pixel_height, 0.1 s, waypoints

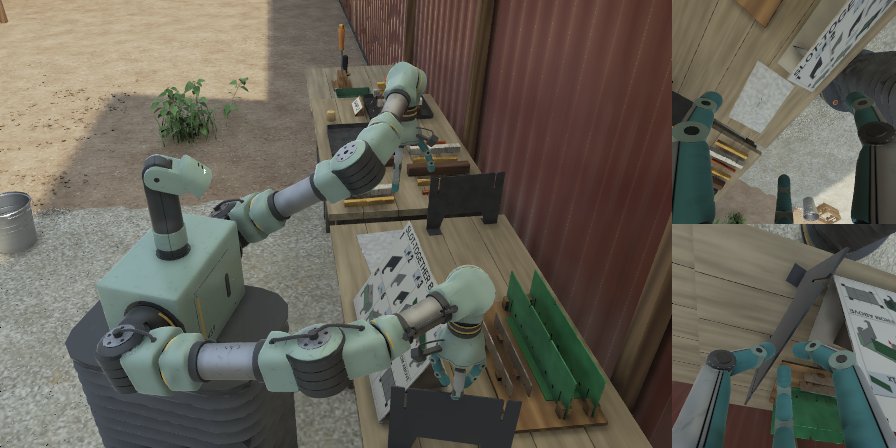R 217 865 745, 0 100 0, 17 0 99, 24, tips 0 -20 146, 17 10 146, -17 10 146. L 157 695 1296, 0 100 0, -26 0 -96, 142, tips 0 82 147, 71 -41 147, -71 -41 147. Base. Camera 1075, -1 55 83, 100 2 0

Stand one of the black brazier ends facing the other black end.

R453394180500501500490t500506500i496497500m504497500 L400171379500500500500
